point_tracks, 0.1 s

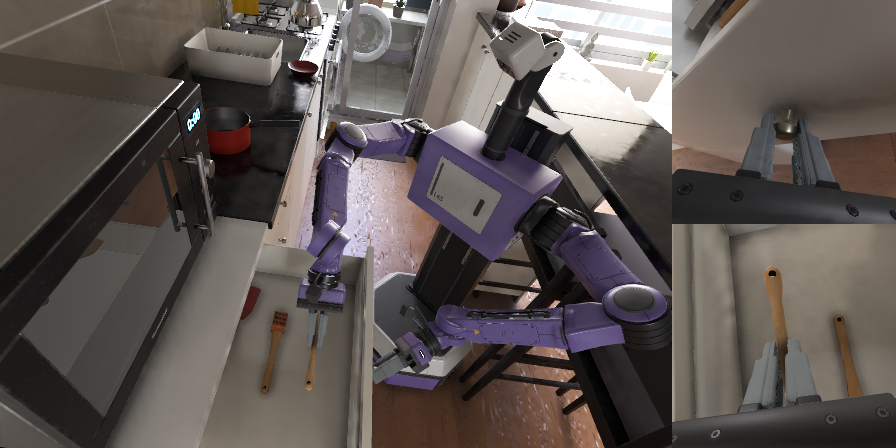R -44 244 764, -14 98 15, -99 -14 -3, 10. L 90 338 812, -86 50 -9, -6 7 100, 21. Camera 856, 12 -71 -69
0: (321.9, 284.1, 0.745)
1: (321.2, 338.6, 0.764)
2: (307.1, 336.7, 0.764)
10: (419.3, 344.2, 0.822)
11: (373.2, 369.1, 0.832)
12: (376.3, 375.3, 0.791)

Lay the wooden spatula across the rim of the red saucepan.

0: (322.1, 254.1, 0.729)
1: (319.2, 310.1, 0.748)
2: (309.7, 308.9, 0.748)
10: (419.4, 343.2, 0.823)
11: (374.0, 369.5, 0.822)
12: (375.4, 372.4, 0.803)
